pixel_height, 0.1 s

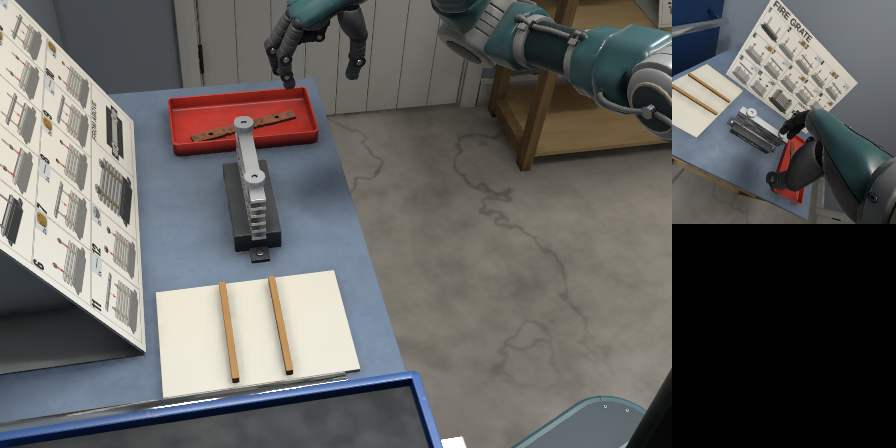R 7 579 819, 0 100 0, -98 0 -21, 62, tips 15 8 125, 24 85 125, 6 85 125, -10 40 66, -21 39 60. Camera 782, 3 72 70, 100 -5 0

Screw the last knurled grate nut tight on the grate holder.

done
